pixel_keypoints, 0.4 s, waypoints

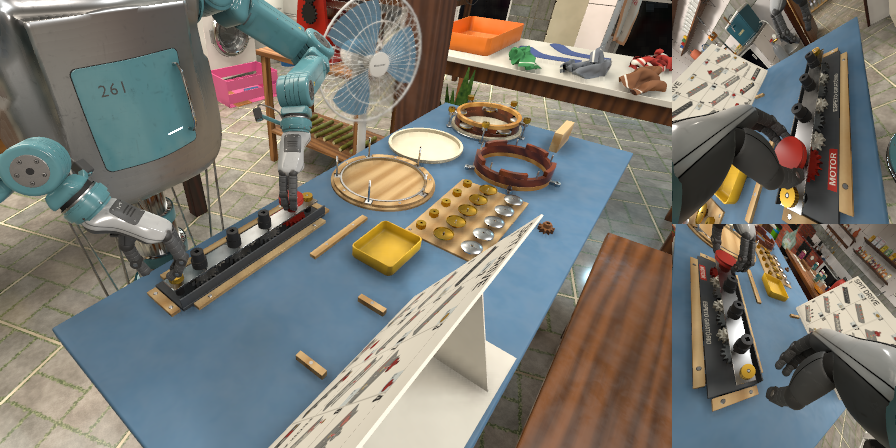R -286 72 657, -3 80 61, 100 2 2, 28, tips 15 25 124, 24 68 125, 6 68 125. L -98 -59 885, -2 80 60, -4 -60 80, 45, tips 15 -17 124, 24 -77 125, 6 -77 125. Base. Camera 560, 1 -80 -60

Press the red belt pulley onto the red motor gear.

R303475500310565500337566500t499499500i500500500m500500500 L451388507455453499453472514t502469492i499516497m499516496 B500500500
